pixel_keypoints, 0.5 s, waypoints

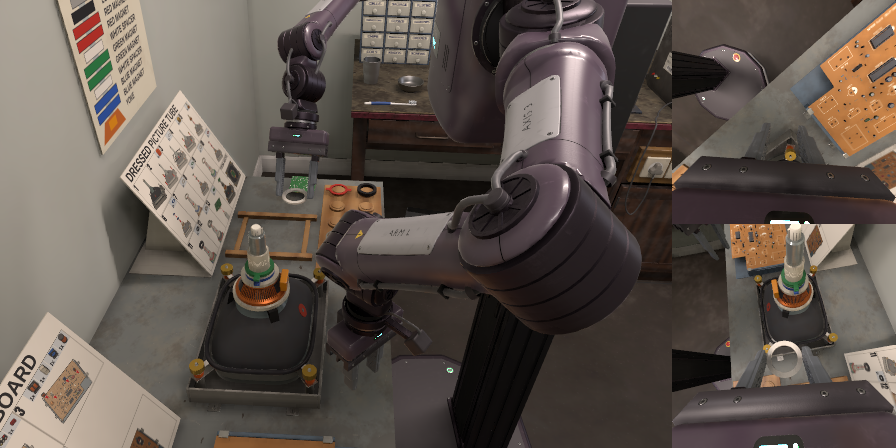R -81 -64 1023, -9 99 9, -99 -10 10, 50. L 40 229 805, -2 79 62, -74 41 -54, 38. Base. Camera 834, 2 -79 -61

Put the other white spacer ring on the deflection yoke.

R422372315439483319401481315 L529642499511735499538704499 B500500500
